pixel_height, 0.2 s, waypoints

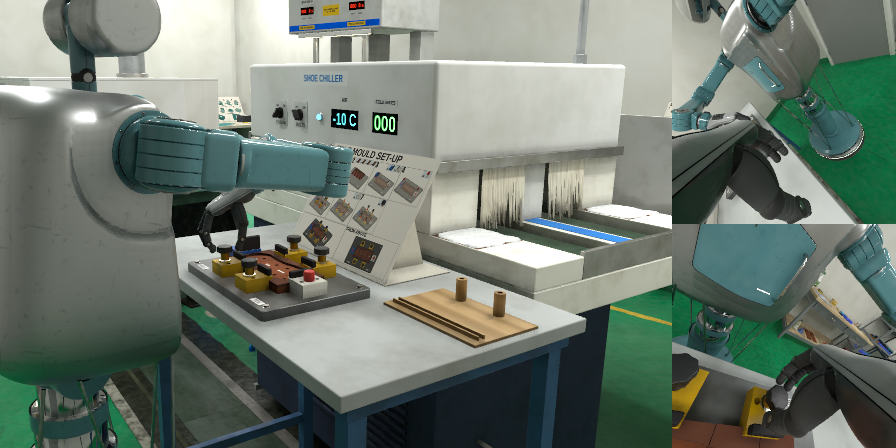R -236 357 1331, 0 100 0, -99 0 -15, 39, tips 15 20 124, 23 74 125, 7 74 125. L -498 289 1590, -1 100 0, -40 0 92, 64, tips 15 -7 124, 21 -87 126, 4 -86 125. Base. Camera 442, 0 23 97, 100 -1 0

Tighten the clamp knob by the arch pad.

R224244085500439500493t500504500i500494500m500496500 L137191152500499500501t500500500i500500500m500500500 B500501500
